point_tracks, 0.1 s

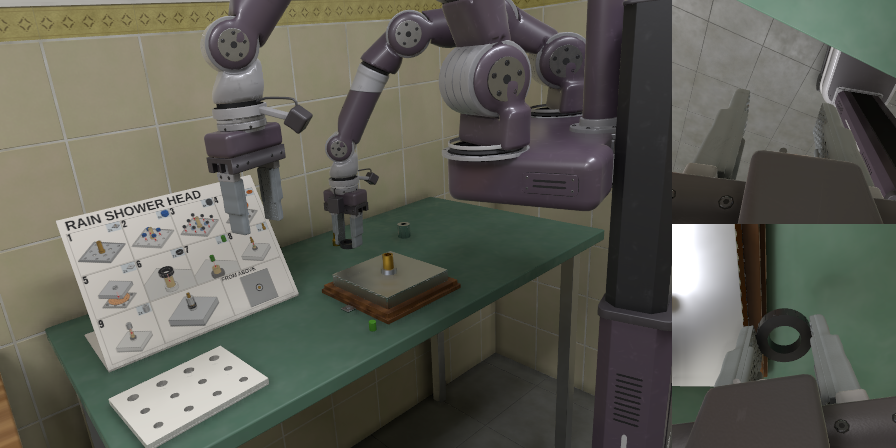R 30 37 1234, 8 95 31, -77 -14 62, 40. L -108 -9 712, 11 94 31, 61 -31 73, 52. Base. Camera 510, -10 -95 -31
0: (343.7, 189.8, 1.197)
1: (357.8, 240.8, 1.215)
2: (337.9, 236.9, 1.253)
10: (241.9, 128.8, 0.674)
11: (274.5, 209.0, 0.738)
12: (236.3, 225.0, 0.685)
base: (0.000, 0.000, 0.000)

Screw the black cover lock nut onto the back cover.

0: (357.7, 185.5, 1.152)
1: (372.0, 237.4, 1.177)
2: (351.8, 235.9, 1.199)
10: (241.9, 128.7, 0.674)
11: (274.4, 208.8, 0.739)
12: (236.2, 224.8, 0.686)
